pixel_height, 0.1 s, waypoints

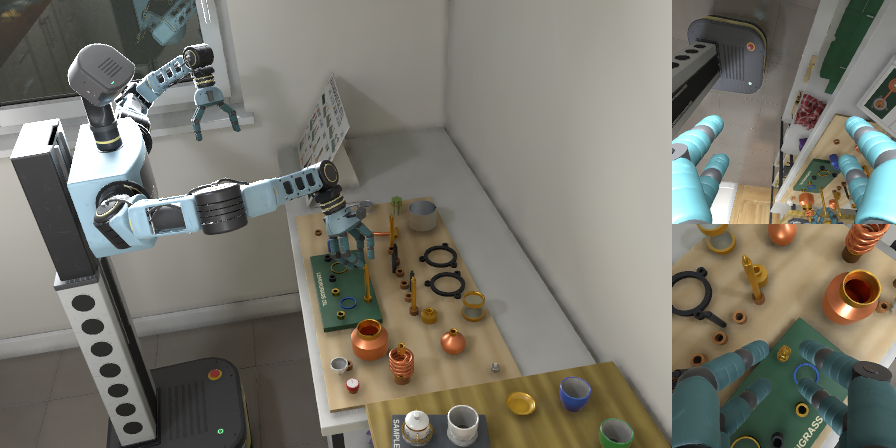R -18 963 1229, 36 86 -35, -65 -3 -76, 24, tips 19 -20 131, 19 20 131, -19 20 131, -19 -20 131. L -421 852 1743, 13 94 -32, 93 0 38, 99, tips 19 58 131, 19 -57 131, -19 -57 131, -19 57 131. Base. Camera 1110, -4 57 82, 100 8 0

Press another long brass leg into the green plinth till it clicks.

R362249173499502500501t500500500i500500499m500500500r500500500 L217130257500501500501t500500500i500500500m500500500r500500500
